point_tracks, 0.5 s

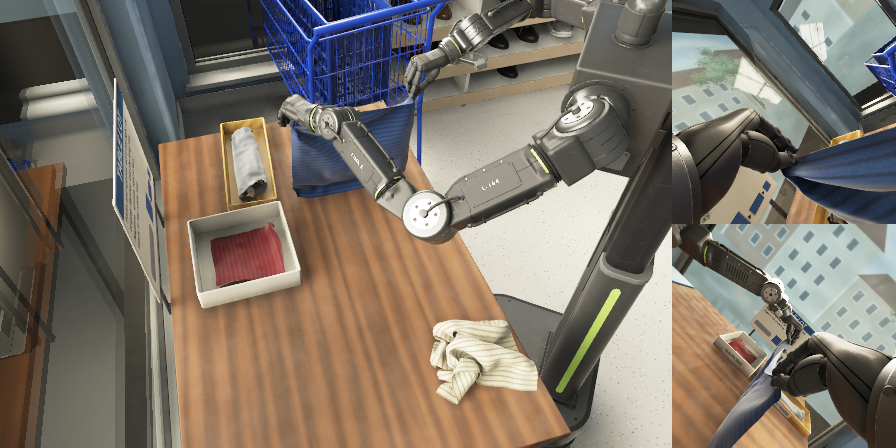R 192 -324 1363, -39 75 53, -81 -2 -58, 0, tips 15 35 105, 19 47 107, 4 39 105, -10 38 103, -23 40 92. L -107 -251 1327, -37 26 89, 60 80 1, 0, tips 15 -32 106, 19 -44 106, 4 -42 107, -11 -38 102, -24 -40 92. Base. Camera 1906, -3 -67 -74
0: (436.5, 47.3, 1.299)
1: (415.6, 92.6, 1.368)
2: (409.7, 91.3, 1.357)
3: (0.015, 0.035, 0.105)
4: (0.019, 0.047, 0.107)
5: (0.004, 0.039, 0.105)
6: (-0.010, 0.038, 0.103)
7: (-0.023, 0.040, 0.092)
10: (306.9, 95.3, 1.220)
11: (293.1, 122.0, 1.327)
12: (288.2, 115.3, 1.326)
13: (0.015, -0.032, 0.106)
14: (0.019, -0.044, 0.106)
15: (0.004, -0.042, 0.107)
16: (-0.011, -0.038, 0.102)
17: (-0.024, -0.040, 0.092)
base: (0.000, 0.000, 0.000)

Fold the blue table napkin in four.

0: (442.4, 62.5, 1.276)
1: (422.8, 108.6, 1.345)
2: (417.1, 108.0, 1.332)
3: (0.015, 0.056, 0.095)
4: (0.016, 0.026, 0.099)
5: (0.004, 0.032, 0.101)
6: (-0.010, 0.039, 0.102)
10: (310.4, 112.2, 1.197)
11: (297.1, 139.2, 1.304)
12: (292.1, 132.5, 1.304)
13: (0.015, -0.058, 0.094)
14: (0.016, -0.028, 0.099)
15: (0.004, -0.034, 0.102)
17: (-0.023, -0.040, 0.092)
base: (0.000, 0.000, -0.001)
